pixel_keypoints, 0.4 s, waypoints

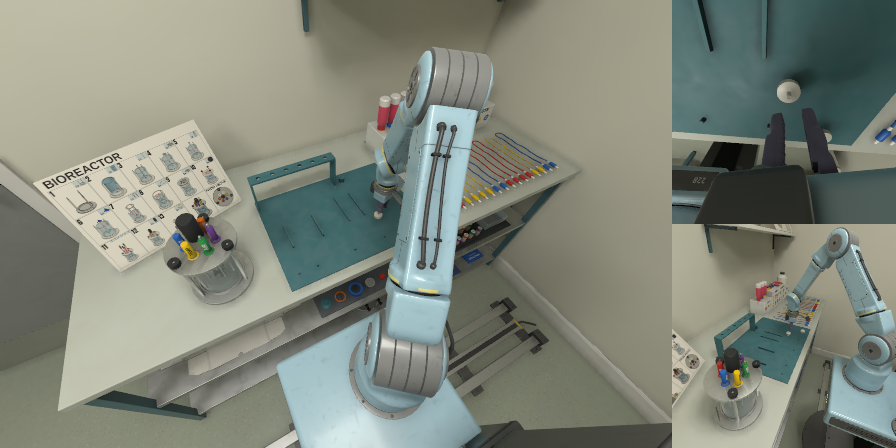R 147 -51 863, 0 62 78, 69 -57 45, 19. Base. Camera 710, 0 -63 -78

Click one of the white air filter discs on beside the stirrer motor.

R546437517 B500500500
